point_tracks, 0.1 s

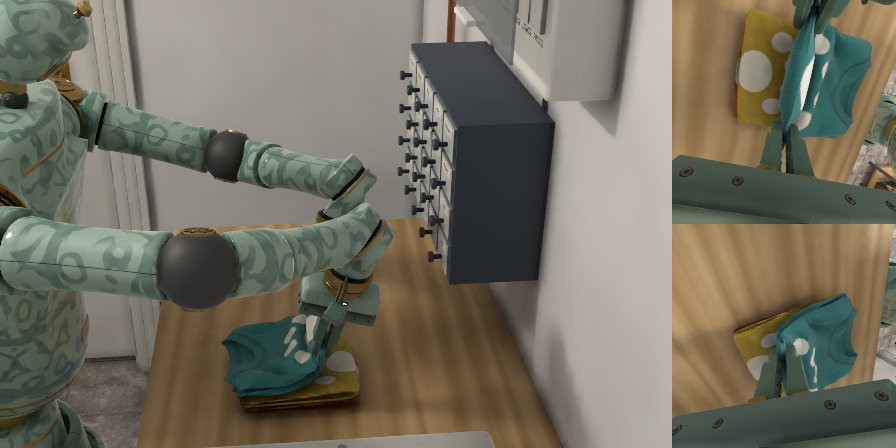R -21 183 1331, -27 80 54, -96 -21 -18, 8. L -31 129 1436, -24 92 30, -97 -19 -17, 7. Base. Camera 1631, -1 -89 -46
0: (342.9, 284.3, 1.266)
1: (329.7, 347.1, 1.333)
2: (311.9, 343.7, 1.328)
10: (333.4, 234.9, 1.400)
11: (307.6, 301.7, 1.434)
12: (323.7, 304.7, 1.439)
base: (0.000, 0.000, 0.000)

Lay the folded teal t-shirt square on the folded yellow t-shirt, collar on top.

0: (349.6, 291.9, 1.273)
1: (334.8, 353.8, 1.339)
2: (317.7, 350.4, 1.334)
10: (339.5, 241.7, 1.407)
11: (313.7, 307.9, 1.440)
12: (328.0, 310.7, 1.445)
